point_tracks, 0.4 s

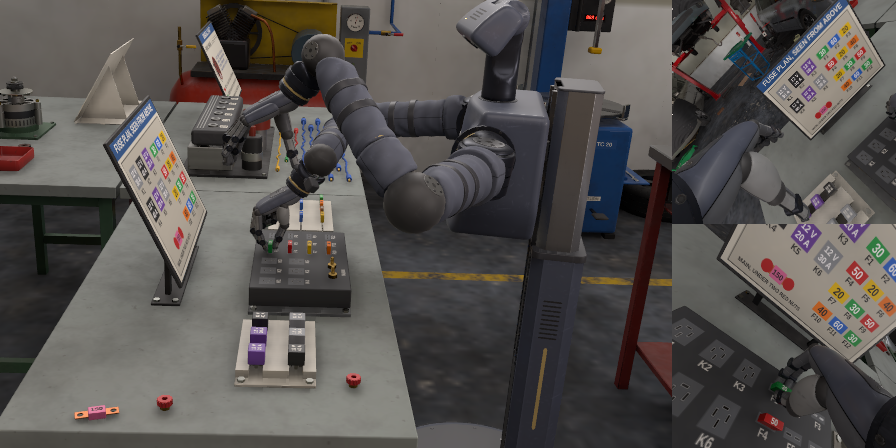R -148 44 1830, -5 94 35, -100 -4 -5, 4, tips 14 38 124, 22 56 125, 5 56 125, -10 43 56, -21 42 51. L -131 -116 1464, -5 94 35, 98 10 -15, 96, tips 15 12 123, 21 -106 124, 4 -106 125, -13 -107 122, -28 -104 102. Base. Camera 1554, 5 -94 -35
0: (270.6, 192.0, 1.789)
1: (274.6, 242.7, 1.831)
2: (264.1, 242.4, 1.830)
3: (0.014, 0.038, 0.124)
4: (0.022, 0.056, 0.125)
5: (0.005, 0.056, 0.125)
6: (-0.010, 0.043, 0.056)
7: (-0.021, 0.042, 0.051)
10: (263.5, 92.6, 1.422)
11: (293.8, 161.6, 1.456)
12: (231.4, 155.7, 1.473)
13: (0.015, 0.012, 0.123)
14: (0.021, -0.106, 0.124)
15: (0.004, -0.106, 0.125)
16: (-0.013, -0.107, 0.122)
17: (-0.028, -0.104, 0.102)
base: (0.000, 0.000, 0.000)

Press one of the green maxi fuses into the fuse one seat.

0: (270.7, 187.6, 1.787)
1: (277.2, 238.5, 1.830)
2: (262.5, 238.0, 1.828)
3: (0.014, 0.033, 0.124)
4: (0.020, 0.062, 0.126)
5: (0.005, 0.062, 0.125)
10: (262.6, 92.7, 1.422)
11: (293.0, 161.6, 1.456)
12: (230.6, 155.8, 1.473)
